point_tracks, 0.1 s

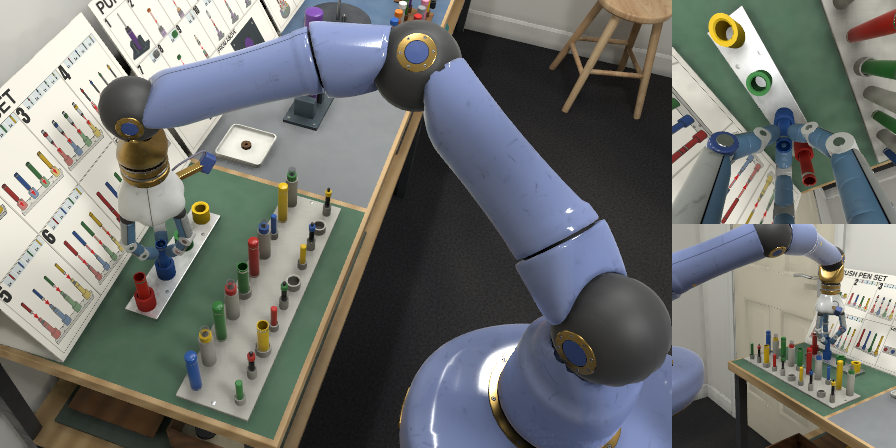R -252 32 913, -8 65 75, 21 75 -63, 11, tips 0 -13 146, 12 6 146, -12 7 146. Base. Camera 801, 7 -65 -75
0: (148.5, 187.4, 0.822)
1: (160.2, 236.8, 0.922)
2: (161.1, 253.3, 0.903)
3: (0.000, -0.013, 0.146)
4: (0.012, 0.006, 0.146)
5: (-0.012, 0.007, 0.146)
base: (0.000, 0.000, 0.000)

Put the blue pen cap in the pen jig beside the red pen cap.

0: (149.2, 190.0, 0.825)
1: (160.9, 241.9, 0.922)
2: (161.4, 252.5, 0.909)
3: (0.000, -0.004, 0.141)
4: (-0.002, 0.001, 0.139)
5: (-0.001, 0.000, 0.139)
